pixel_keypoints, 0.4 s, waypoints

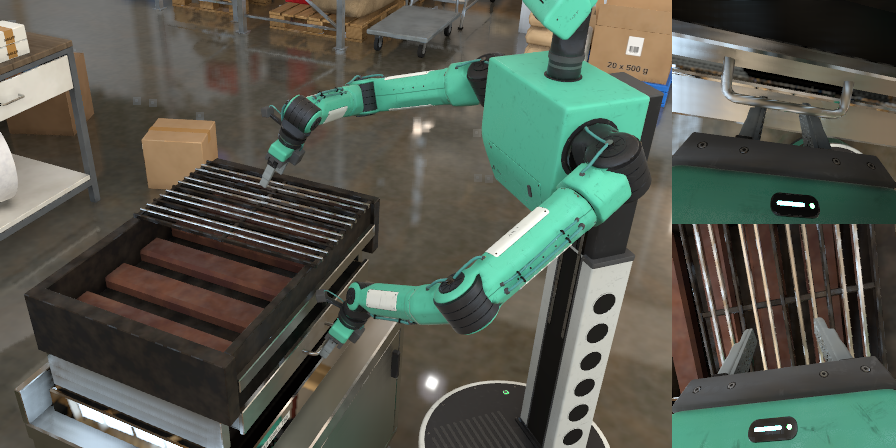R -163 -125 1929, -40 67 63, 43 -47 77, 72. L -16 308 1883, -41 66 63, 43 -47 77, 40. Camera 2017, 1 -85 -52

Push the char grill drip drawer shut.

R453375500 L519641496507664504489700488
